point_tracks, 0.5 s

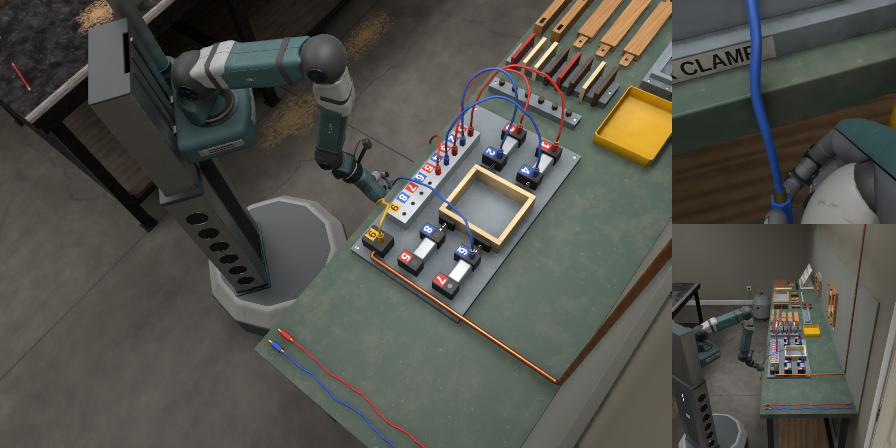R 163 -106 1604, 64 -13 76, 34 93 -14, 3, tips 18 32 107, 18 56 109, 7 44 66. Base. Camera 2100, -16 -47 -87
0: (366.9, 189.2, 1.514)
1: (390.7, 182.2, 1.606)
2: (393.6, 189.5, 1.603)
3: (0.018, 0.032, 0.107)
4: (0.018, 0.056, 0.109)
5: (0.007, 0.044, 0.066)
base: (0.000, 0.000, 0.000)

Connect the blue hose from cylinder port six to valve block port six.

0: (362.9, 166.4, 1.440)
1: (381.9, 163.2, 1.544)
2: (385.1, 169.5, 1.541)
3: (0.020, 0.053, 0.093)
4: (0.024, 0.032, 0.091)
5: (0.007, 0.044, 0.064)
